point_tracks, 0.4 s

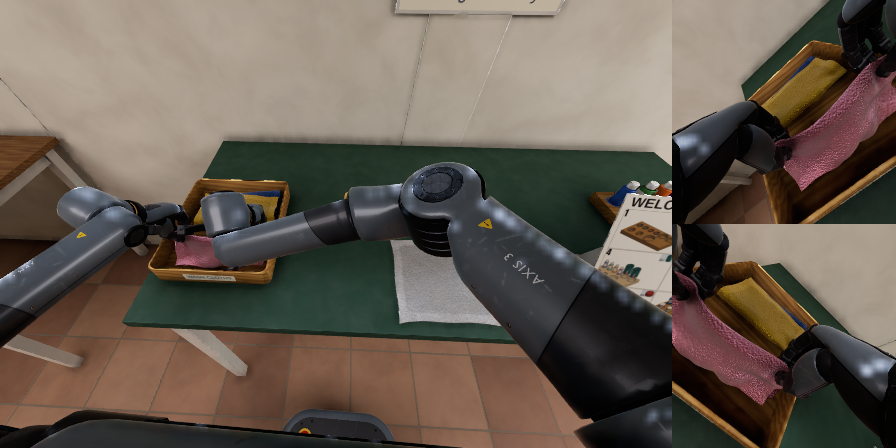R -216 36 676, 0 67 74, -8 -74 67, 3, tips 19 43 121, 25 62 125, 6 62 125, -13 55 121. L -395 33 679, 1 67 74, -14 73 -67, 0, tips 18 -44 121, 25 -61 125, 6 -59 124, -13 -54 121. Base. Head 4 50. Camera 629, 0 -64 -77
0: (236.9, 202.7, 0.588)
1: (249.3, 240.6, 0.669)
2: (250.6, 233.7, 0.684)
3: (0.019, 0.043, 0.121)
4: (0.025, 0.062, 0.125)
5: (0.006, 0.062, 0.125)
6: (-0.013, 0.055, 0.121)
10: (156.8, 201.6, 0.590)
11: (178.3, 239.0, 0.672)
12: (182.4, 233.0, 0.685)
13: (0.018, -0.044, 0.121)
14: (0.025, -0.061, 0.125)
15: (0.006, -0.059, 0.124)
16: (-0.013, -0.054, 0.121)
base: (0.000, 0.000, 0.000)
head: (0.072, 0.873)

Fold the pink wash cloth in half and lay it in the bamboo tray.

0: (240.5, 198.8, 0.608)
1: (251.9, 236.1, 0.688)
2: (253.0, 230.4, 0.702)
3: (0.021, 0.067, 0.109)
4: (0.023, 0.042, 0.117)
5: (0.006, 0.050, 0.120)
10: (163.9, 197.9, 0.611)
11: (183.1, 235.4, 0.691)
12: (187.1, 229.7, 0.705)
13: (0.021, -0.068, 0.109)
14: (0.023, -0.042, 0.117)
15: (0.006, -0.050, 0.120)
16: (-0.013, -0.053, 0.121)
head: (0.073, 0.873)
